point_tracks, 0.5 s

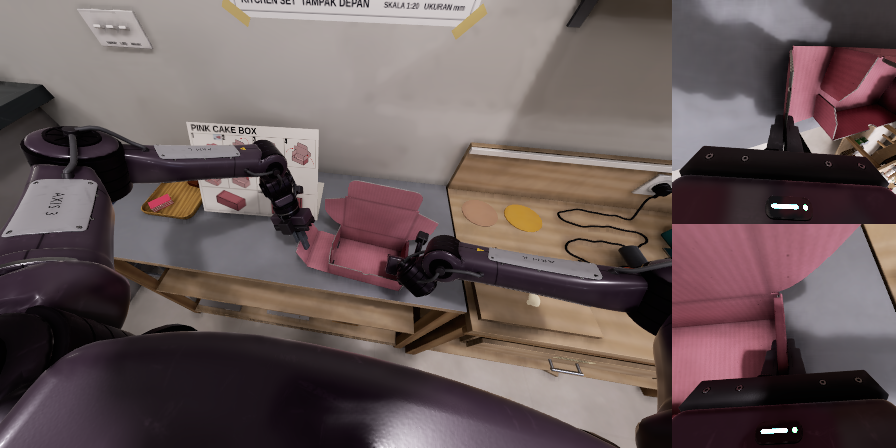R 203 120 692, 14 4 99, 96 22 -15, 9. L -97 64 690, 27 79 55, 90 0 -44, 2. Base. Head 13 54. Camera 657, 0 -58 -81
0: (408.4, 268.8, 0.573)
1: (396.5, 261.1, 0.694)
2: (406.2, 263.5, 0.690)
10: (288.3, 211.7, 0.624)
11: (306.4, 244.1, 0.685)
12: (300.3, 243.8, 0.694)
base: (0.000, 0.000, 0.000)
head: (0.220, 0.949)

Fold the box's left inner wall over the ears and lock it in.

0: (408.5, 269.6, 0.576)
1: (397.5, 261.5, 0.696)
2: (406.8, 263.8, 0.692)
10: (312.4, 203.5, 0.565)
11: (318.1, 238.8, 0.641)
12: (311.4, 237.4, 0.645)
